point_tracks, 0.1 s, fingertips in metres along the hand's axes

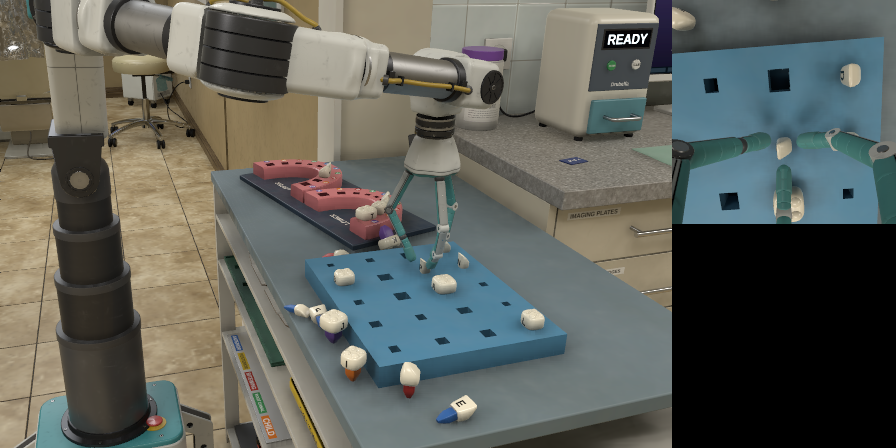R 146 53 1138, -2 93 37, 96 12 -25, 29, tips 0 -21 200, 18 11 199, -18 11 200. Base. Camera 527, 2 -93 -37
0: (429.7, 185.3, 1.094)
1: (409.7, 253.5, 1.145)
2: (439.8, 257.4, 1.132)
3 thumb: (0.000, -0.021, 0.200)
4 index: (0.018, 0.011, 0.199)
5 middle: (-0.018, 0.011, 0.200)
base: (0.000, 0.000, 0.000)

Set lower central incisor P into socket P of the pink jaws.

0: (429.1, 193.6, 1.099)
1: (412.5, 261.5, 1.148)
2: (436.2, 264.7, 1.138)
3 thumb: (0.000, -0.015, 0.200)
4 index: (0.015, 0.009, 0.200)
5 middle: (-0.013, 0.008, 0.200)
